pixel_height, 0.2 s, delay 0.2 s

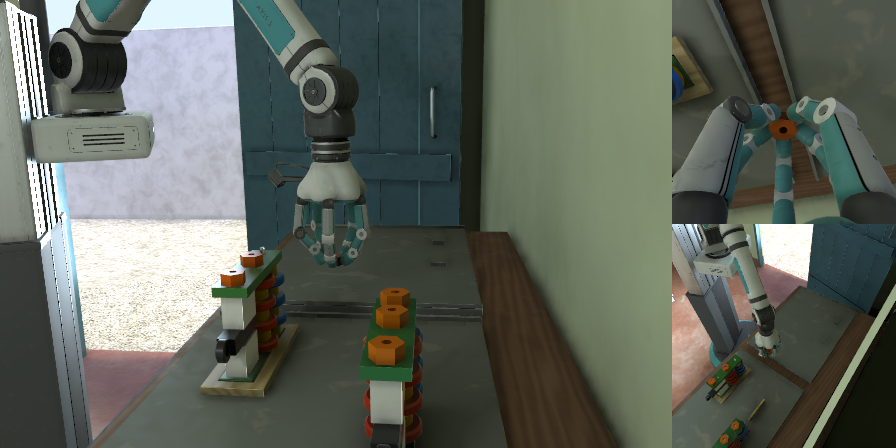R -11 259 946, 0 100 0, 98 0 18, 23, tips 0 -19 146, 18 -6 147, 11 16 147, -12 16 146, -18 -6 146. Base. Camera 358, -1 22 98, 100 3 0

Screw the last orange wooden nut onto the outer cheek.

R322248115500465500486t500507496i488504494m493489494r507490494l511504494 B500500500
